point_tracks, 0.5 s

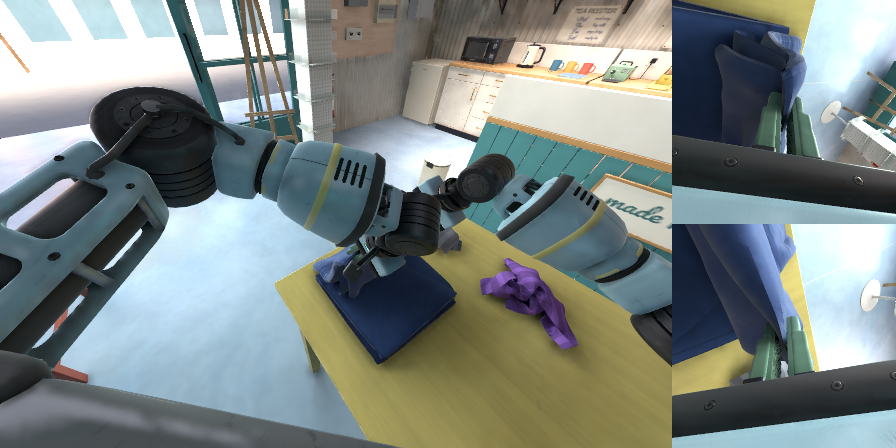R 194 -14 580, -33 32 89, -48 -87 14, 8. L 41 67 499, -32 32 89, -48 -87 14, 7. Base. Head 9 43. Camera 1370, 0 -73 -68
0: (445.7, 198.2, 0.474)
1: (412.8, 222.4, 0.578)
2: (407.2, 213.1, 0.582)
10: (380.5, 239.7, 0.392)
11: (350.4, 247.8, 0.501)
12: (356.5, 258.7, 0.497)
base: (0.000, 0.000, 0.000)
head: (0.149, 0.749)

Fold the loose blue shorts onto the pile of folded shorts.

0: (447.8, 203.0, 0.475)
1: (414.4, 226.2, 0.579)
2: (409.0, 217.2, 0.583)
10: (383.0, 245.9, 0.392)
11: (352.7, 253.2, 0.500)
12: (358.2, 263.0, 0.497)
